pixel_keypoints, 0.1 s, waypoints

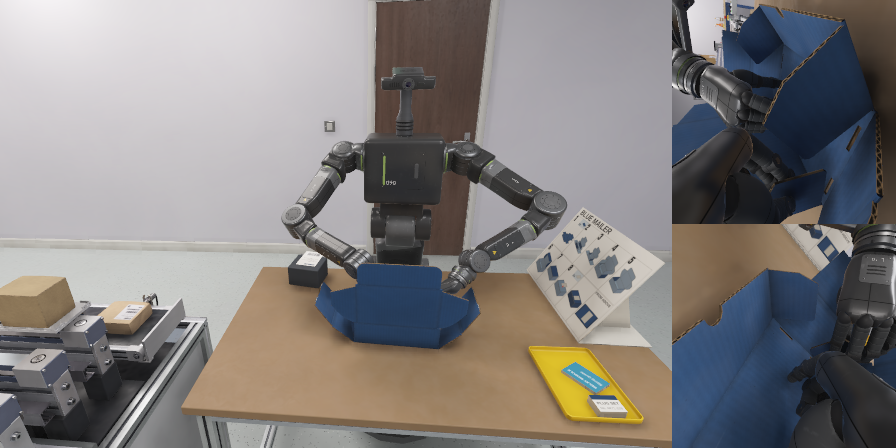R 174 308 1132, 1 97 23, 98 3 -18, 71, tips 14 -13 122, 14 103 124, 6 44 74, -10 40 66, -22 39 60. L 285 289 1058, -12 92 -36, 98 6 -19, 0, tips 10 -37 124, 24 -50 126, 5 -49 125, -13 -48 122, -28 -49 109. Base. Camera 727, -3 -93 -37

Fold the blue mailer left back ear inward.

R556600503542651504567655505t504506502i500489503m500500500r500499500l501500499 L599592511601652511594651511t508472488i495515493m500507497r501504498l500499500 B500500500
